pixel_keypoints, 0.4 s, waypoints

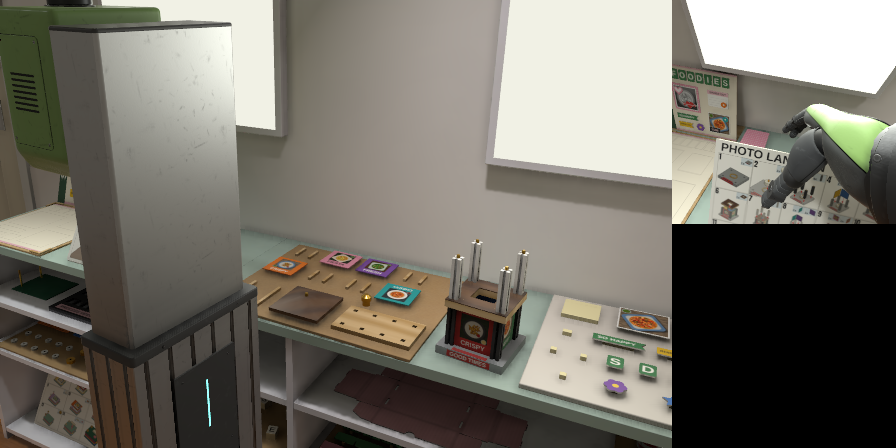R -536 -210 1567, -36 75 55, 57 -29 77, 95, tips 15 -8 124, 24 102 125, 6 101 125, -10 40 66. Base. Camera 685, 1 -94 -35

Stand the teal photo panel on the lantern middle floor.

R300315500273381502307370498t500501500i500500500m500500500r500500499 B500500390
